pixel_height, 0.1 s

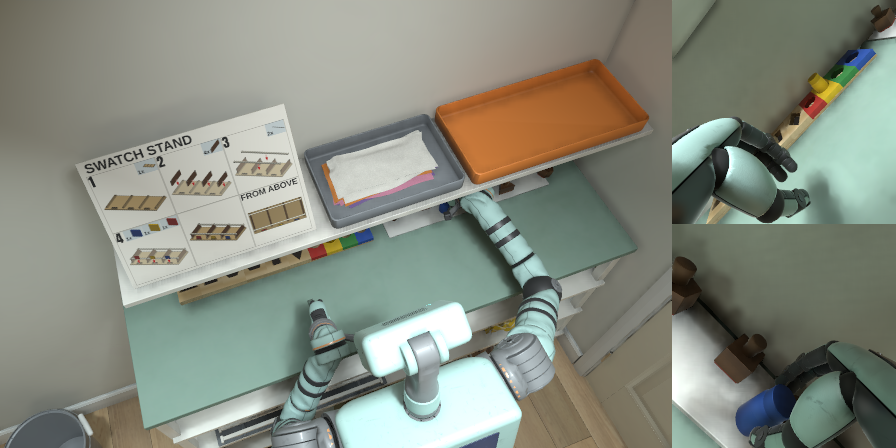R 266 1399 936, -4 100 9, -34 -10 94, 42, tips 13 11 104, 18 66 106, 4 66 105. L -98 1346 558, -9 97 23, 33 24 -91, 18, tips 13 -24 104, 18 -54 105, 3 -55 105. Base. Camera 1449, -3 85 53, 100 4 0

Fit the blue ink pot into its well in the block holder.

R445202043500500500499t500500500i500500500m500499500 L318316103500500500499t500500500m500500500 B500500500
